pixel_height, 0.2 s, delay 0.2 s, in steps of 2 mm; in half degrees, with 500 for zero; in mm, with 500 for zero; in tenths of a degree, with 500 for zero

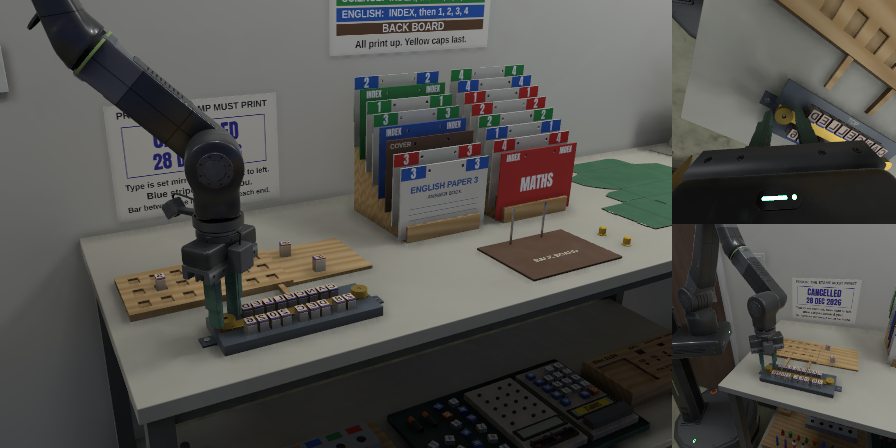R -160 451 815, 0 100 1, 47 -1 88, 31. Base. Camera 1343, 0 36 93, 100 0 0

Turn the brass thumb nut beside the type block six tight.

R225314444500487500469
